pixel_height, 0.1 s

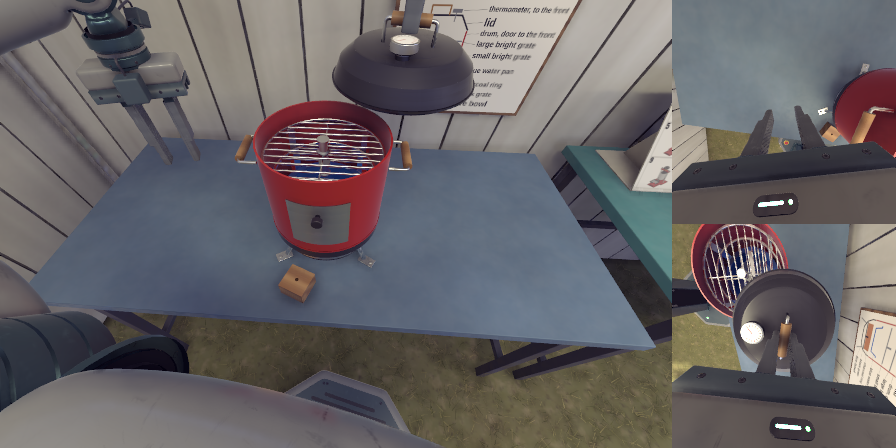R 116 125 492, 0 100 1, 29 -1 96, 18. L -301 320 420, 0 100 0, 97 0 23, 40. Camera 580, 0 79 61, 100 0 0

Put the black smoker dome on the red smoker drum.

R375029453499488501483 L180154260
